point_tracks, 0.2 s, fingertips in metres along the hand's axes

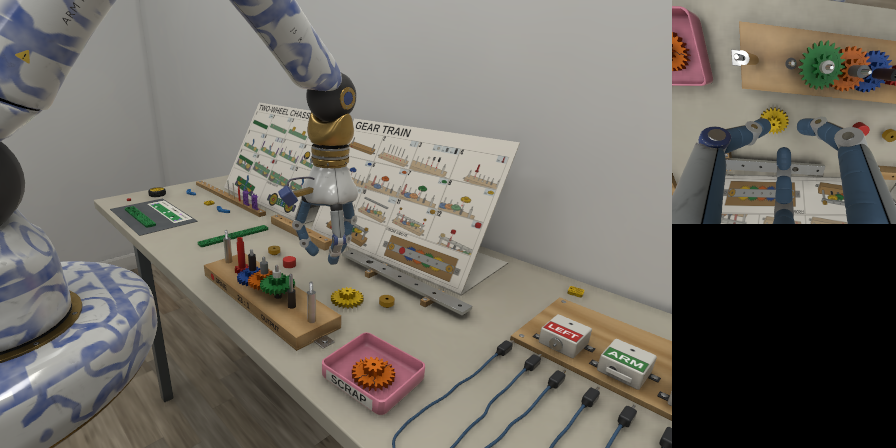R -12 44 733, -2 93 37, -29 -36 89, 35, tips 0 -26 146, 22 13 146, -22 13 146. Base. Camera 415, 1 -93 -37
0: (328.9, 180.5, 0.690)
1: (332.4, 255.4, 0.709)
2: (323.5, 242.2, 0.758)
3 thumb: (0.000, -0.026, 0.146)
4 index: (0.022, 0.013, 0.146)
5 middle: (-0.022, 0.013, 0.146)
base: (0.000, 0.000, 0.000)

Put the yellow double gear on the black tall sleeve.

0: (344.6, 198.9, 0.707)
1: (348.8, 271.3, 0.727)
2: (337.6, 257.5, 0.775)
3 thumb: (0.000, -0.025, 0.146)
5 middle: (-0.022, 0.012, 0.146)
